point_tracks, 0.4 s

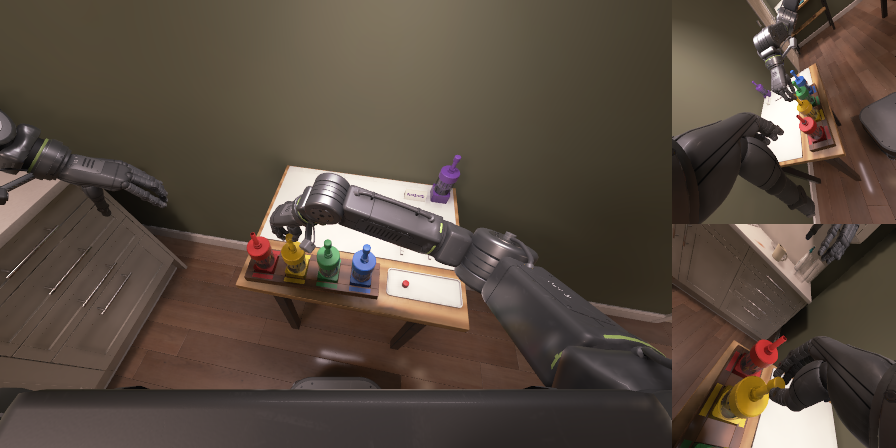R -111 29 606, -2 53 85, -93 -33 19, 11, tips 13 26 104, 20 50 105, 5 51 105, -8 35 47, -18 35 43. L -389 -33 497, -1 57 82, -97 21 -15, 81, tips 13 10 103, 18 -89 104, 3 -90 105, -11 -90 102, -24 -88 86. Base. Head 0 55. Camera 1557, 0 -57 -82
0: (279.4, 205.1, 0.504)
1: (293.9, 237.5, 0.603)
2: (282.0, 233.0, 0.609)
3: (0.013, 0.026, 0.104)
4: (0.020, 0.050, 0.105)
5: (0.005, 0.051, 0.105)
6: (-0.008, 0.035, 0.047)
7: (-0.018, 0.035, 0.043)
10: (83.7, 157.5, 0.399)
11: (104.4, 211.2, 0.490)
12: (161.1, 200.7, 0.505)
13: (0.013, 0.010, 0.103)
14: (0.018, -0.089, 0.104)
15: (0.003, -0.090, 0.105)
16: (-0.011, -0.090, 0.102)
17: (-0.024, -0.088, 0.086)
base: (0.000, 0.000, 0.000)
head: (0.000, 0.960)

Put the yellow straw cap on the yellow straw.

0: (280.0, 206.7, 0.507)
1: (292.2, 237.8, 0.606)
2: (284.6, 235.0, 0.610)
3: (0.014, 0.041, 0.100)
4: (0.019, 0.043, 0.103)
5: (0.005, 0.044, 0.102)
6: (-0.009, 0.035, 0.047)
10: (83.8, 157.5, 0.399)
11: (104.5, 211.2, 0.490)
12: (161.1, 200.7, 0.505)
